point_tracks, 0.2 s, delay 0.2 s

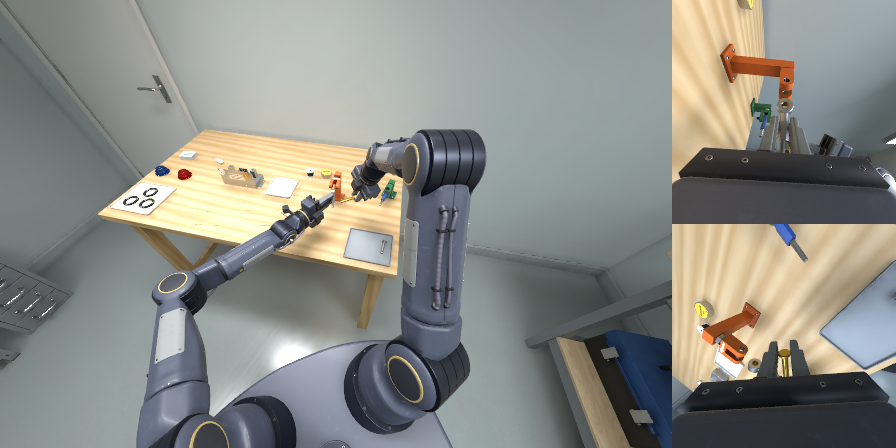R 75 -102 825, -23 37 90, 39 88 -27, 16. L -23 -96 843, 67 -56 48, 0 -65 -76, 15. Camera 697, 0 -65 -76
0: (367.3, 177.1, 0.717)
1: (353.4, 191.1, 0.830)
2: (357.5, 199.5, 0.820)
10: (305.4, 214.9, 0.786)
11: (328.8, 194.0, 0.830)
12: (329.0, 200.9, 0.857)

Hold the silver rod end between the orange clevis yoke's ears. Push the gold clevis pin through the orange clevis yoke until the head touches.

0: (364.1, 173.4, 0.723)
1: (354.6, 183.1, 0.841)
2: (354.1, 188.1, 0.837)
10: (305.3, 214.9, 0.786)
11: (328.8, 195.5, 0.835)
12: (328.9, 199.5, 0.851)
